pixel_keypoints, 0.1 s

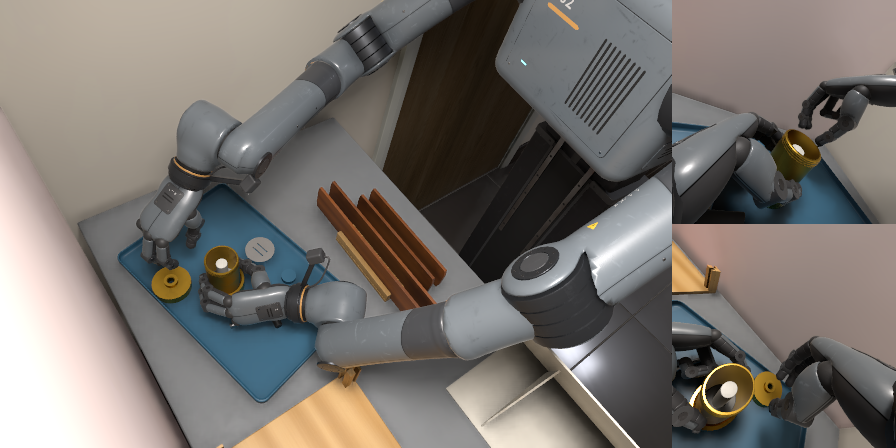R -259 45 830, -11 56 82, -63 60 -49, 27, tips 17 23 123, 25 67 125, 6 67 125, -13 42 58. L -193 87 866, -63 -42 65, 77 -48 43, 48, tips 17 -14 123, 26 -78 125, 6 -79 124, -14 -43 57. Base. Camera 832, 12 -56 -82

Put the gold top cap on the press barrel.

R331489529358527535324572516t500483500i502518500m500517500r500499505 L424629500401561496375586503t505458487i498522495m500522494r500500500 B500500500
